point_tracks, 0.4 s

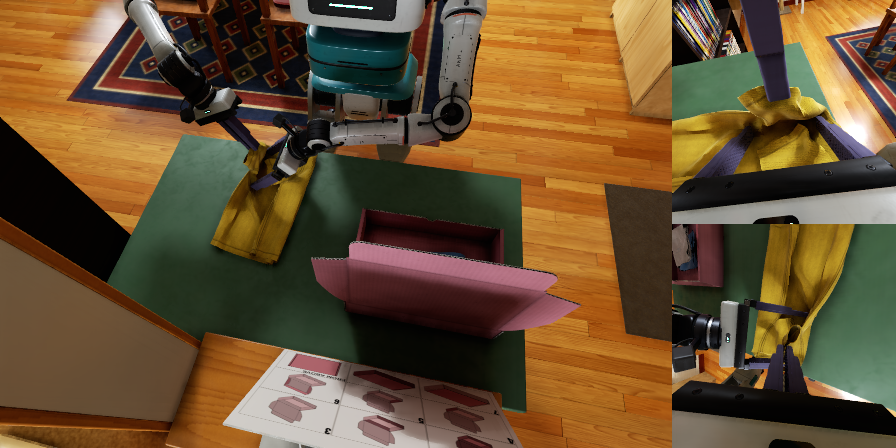R -224 -211 1036, 50 50 71, -84 7 54, 4. L -207 -160 1113, -65 20 73, 26 -85 46, 116. Base. Camera 903, -5 -49 -87
0: (219.7, 112.6, 0.951)
1: (254.7, 143.3, 1.030)
2: (248.2, 145.0, 1.043)
10: (286.2, 153.3, 1.025)
11: (270.9, 149.0, 1.144)
12: (254.7, 186.3, 1.082)
base: (0.000, 0.000, 0.000)

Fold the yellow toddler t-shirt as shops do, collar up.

0: (231.6, 116.5, 0.955)
1: (265.4, 147.0, 1.033)
2: (259.8, 148.4, 1.045)
10: (286.2, 153.5, 1.025)
11: (270.8, 149.2, 1.145)
12: (254.7, 186.5, 1.082)
